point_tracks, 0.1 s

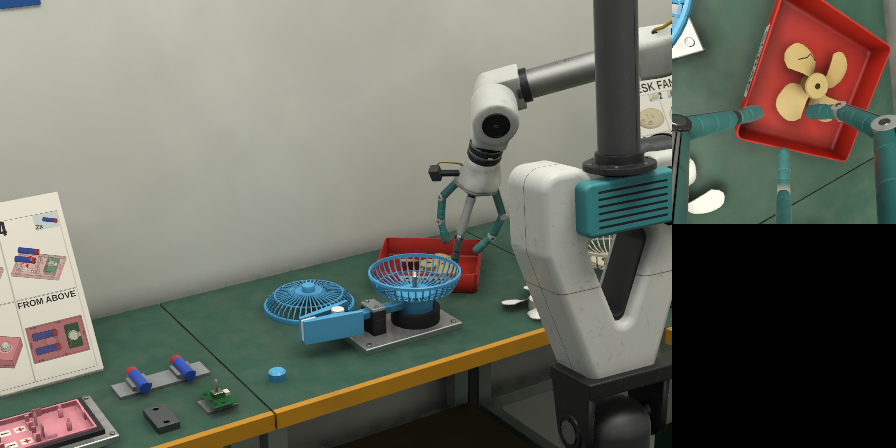R 227 44 2051, -13 78 61, 32 -54 77, 52, tips 0 -32 200, 28 16 200, -28 16 200. Camera 1624, -4 -94 -34
0: (472.5, 194.8, 1.978)
1: (454.1, 258.3, 2.023)
2: (463.4, 236.2, 2.079)
3: (0.000, -0.032, 0.200)
4: (0.028, 0.016, 0.200)
5: (-0.028, 0.016, 0.200)

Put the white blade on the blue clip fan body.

0: (508.9, 202.3, 1.922)
1: (484.2, 265.8, 1.968)
2: (503.4, 247.7, 2.018)
5: (-0.029, 0.016, 0.200)
